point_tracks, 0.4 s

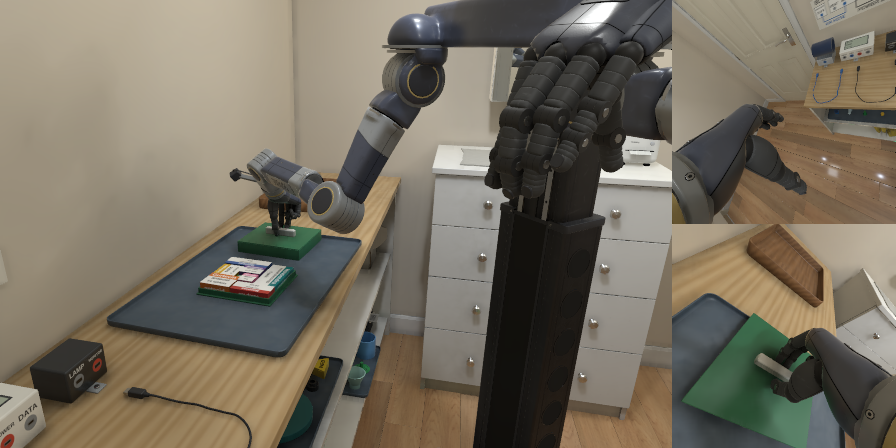R -157 13 1414, -1 94 33, 33 -31 89, 24, tips 15 24 125, 24 64 125, 6 62 126, -10 40 66, -21 39 59. L 168 -44 370, 0 94 34, 88 -16 44, 96, tips 15 12 123, 21 -106 124, 4 -106 125, -13 -107 122, -28 -104 102. Base. Camera 542, 0 -94 -33
0: (278.6, 186.8, 1.374)
1: (276.4, 230.1, 1.394)
2: (283.1, 225.1, 1.434)
3: (0.015, 0.024, 0.125)
4: (0.024, 0.064, 0.125)
5: (0.006, 0.062, 0.126)
6: (-0.010, 0.040, 0.066)
7: (-0.021, 0.039, 0.059)
10: (588.4, -13.5, 0.329)
11: (610.2, 156.6, 0.395)
12: (503.1, 172.8, 0.344)
13: (0.015, 0.012, 0.123)
14: (0.021, -0.106, 0.124)
15: (0.004, -0.106, 0.125)
16: (-0.013, -0.107, 0.122)
17: (-0.028, -0.104, 0.102)
base: (0.000, 0.000, 0.000)

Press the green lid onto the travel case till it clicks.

0: (278.7, 188.1, 1.375)
1: (277.6, 230.6, 1.402)
2: (282.2, 227.1, 1.429)
3: (0.015, 0.033, 0.125)
4: (0.024, 0.056, 0.125)
5: (0.006, 0.060, 0.126)
10: (588.6, -13.5, 0.329)
11: (610.3, 156.8, 0.395)
12: (503.2, 172.8, 0.344)
